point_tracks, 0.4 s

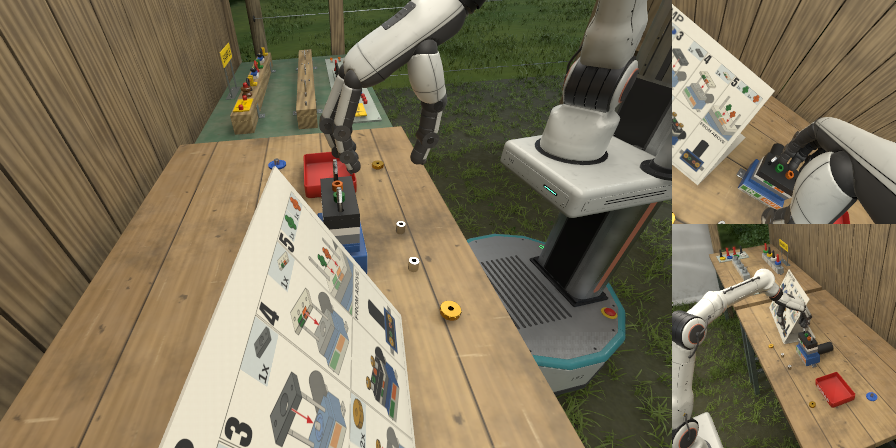R 69 -98 474, 7 77 63, -100 8 2, 72, tips 21 20 177, 30 112 178, 6 113 178, -18 114 172, -39 117 155. Camera 439, -6 -78 -63
0: (386.3, 62.0, 0.399)
1: (416.8, 150.8, 0.473)
2: (351.7, 156.1, 0.475)
3: (0.021, 0.020, 0.177)
4: (0.030, 0.112, 0.178)
5: (0.006, 0.113, 0.178)
6: (-0.018, 0.114, 0.172)
7: (-0.039, 0.117, 0.155)

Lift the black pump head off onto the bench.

0: (331.3, 82.2, 0.442)
1: (366.3, 159.9, 0.520)
2: (307.1, 166.5, 0.515)
4: (0.030, 0.113, 0.178)
5: (0.006, 0.114, 0.178)
7: (-0.039, 0.116, 0.155)
